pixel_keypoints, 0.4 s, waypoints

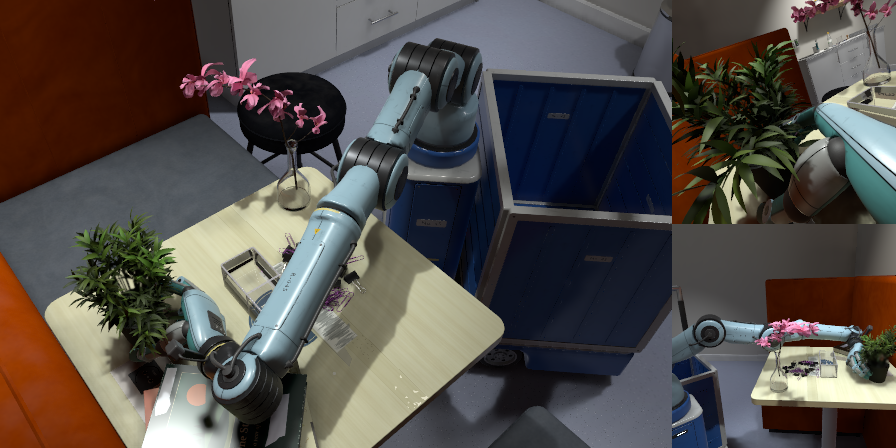R -307 162 1016, -84 21 50, 13 -82 56, 91, tips 18 1 148, 28 110 149, 8 110 149, -12 48 79, -25 47 71. Camera 1625, 2 -69 -73

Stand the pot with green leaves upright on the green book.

R365629501301689503320603500t500500500i500493500m500493500l501500500
